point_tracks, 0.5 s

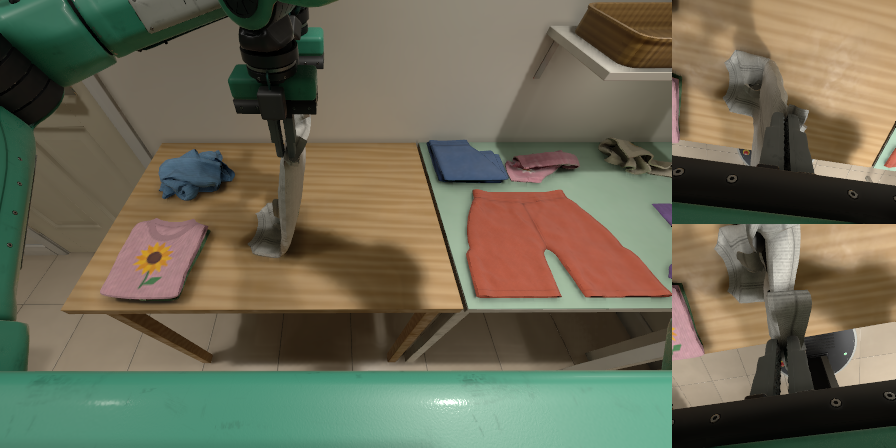R -83 -125 452, -1 61 79, 100 1 0, 8. L -77 -235 534, 0 60 80, 100 0 1, 2. Base. Head 0 53. Camera 602, 0 -60 -80
0: (272.2, 70.6, 0.357)
1: (276.5, 147.1, 0.452)
2: (293.3, 147.3, 0.452)
10: (287.4, 31.1, 0.439)
11: (301.5, 102.5, 0.534)
12: (290.1, 102.6, 0.534)
base: (0.000, 0.000, 0.000)
head: (-0.001, 0.921)

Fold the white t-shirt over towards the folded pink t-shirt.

0: (240.2, 19.1, 0.326)
1: (252.4, 113.2, 0.420)
2: (270.7, 112.4, 0.422)
10: (248.4, -14.3, 0.407)
11: (270.0, 70.3, 0.503)
12: (258.5, 70.7, 0.501)
head: (-0.003, 0.921)
